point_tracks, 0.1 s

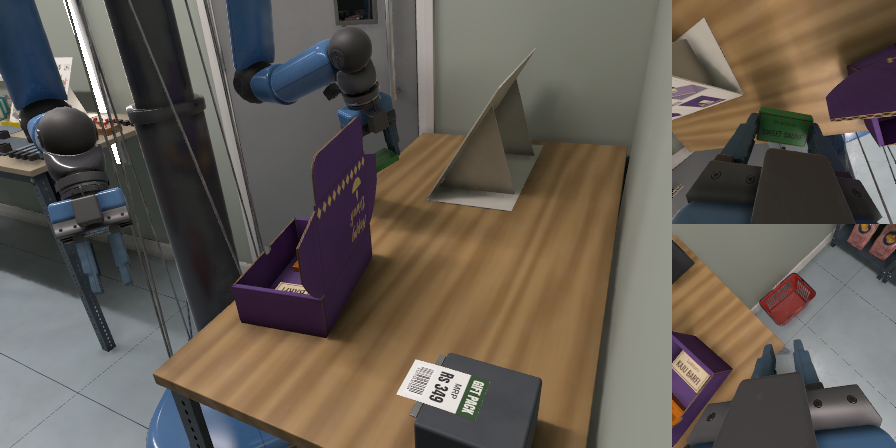R -312 80 683, 33 94 -10, -90 28 -33, 28. L 83 -131 976, 26 75 60, -82 50 -27, 69. Base. Camera 513, -10 -88 -47
0: (86.9, 199.7, 0.695)
1: (128.9, 274.9, 0.691)
2: (92.6, 285.9, 0.675)
10: (362.8, 102.8, 0.904)
11: (358.3, 167.8, 0.964)
12: (394.3, 146.8, 0.988)
base: (0.000, 0.000, 0.000)

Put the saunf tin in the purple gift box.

0: (87.0, 199.6, 0.695)
1: (129.0, 274.8, 0.691)
2: (92.7, 285.8, 0.676)
10: (336.3, 116.5, 0.891)
11: (331.7, 180.2, 0.956)
12: (371.2, 162.5, 0.969)
